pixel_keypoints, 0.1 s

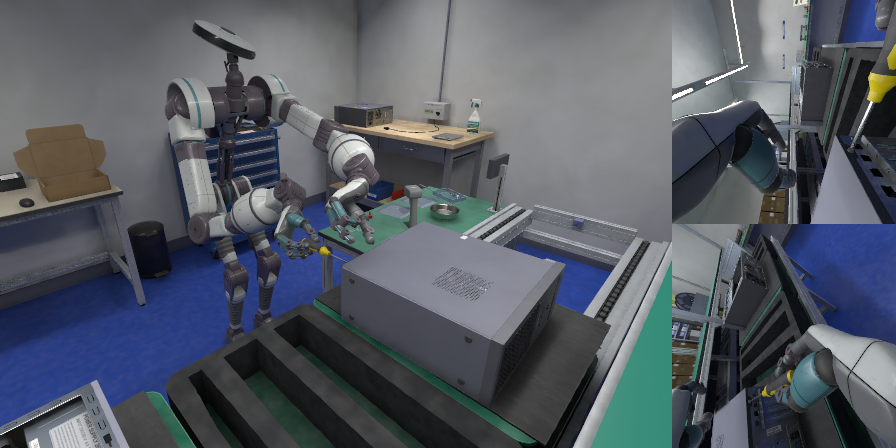R -75 55 1055, 71 38 -60, -62 73 -27, 14, tips 19 40 153, 34 72 154, 8 76 154. L 54 30 872, 38 76 -53, 77 6 64, 24, tips 21 -27 153, 22 -89 155, 9 -54 93. Base. Camera 1496, -1 -91 -41

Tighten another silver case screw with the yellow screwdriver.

R446504497475523495472532502t506519494i498489496m500491496 L502462499528518497517517502t500500500i500500500m500500500 B500500500
